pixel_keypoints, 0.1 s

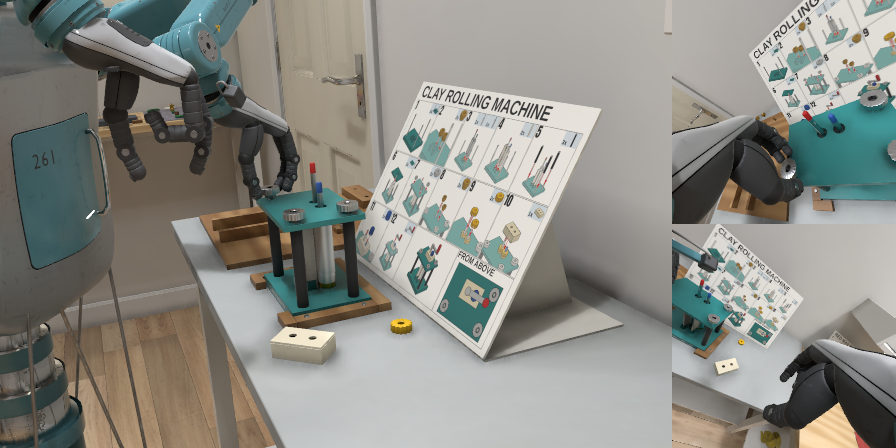R -160 -58 674, 8 95 29, 99 -10 6, 24, tips 15 19 125, 15 74 125, 6 43 74. L -95 -54 1023, 8 95 29, -65 27 -71, 34, tips 15 -22 124, 24 -72 125, 6 -72 125. Base. Camera 393, -8 -95 -29

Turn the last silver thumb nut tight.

R311212499304411499356404500t500500500m500501500 L424317500421449502445437498t500497500i500503500m500505500
